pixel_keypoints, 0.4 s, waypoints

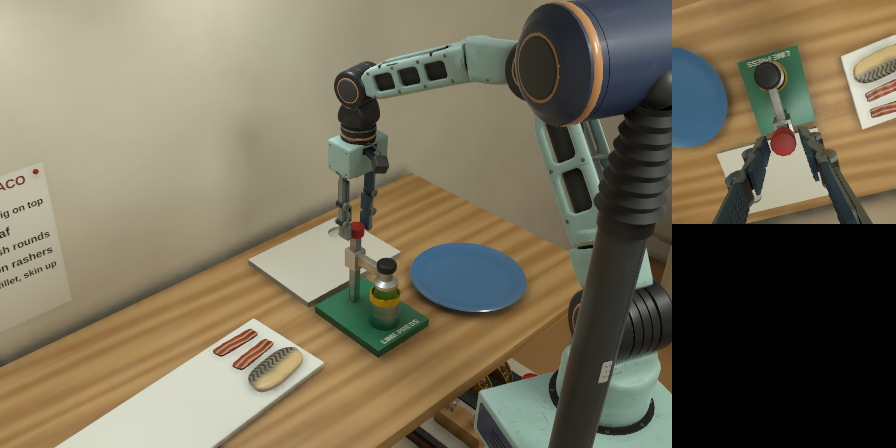R 37 -2 1515, -1 84 55, -74 36 -56, 41. Base. Camera 1025, 1 -84 -54

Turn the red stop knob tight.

R520414500526491496511503503
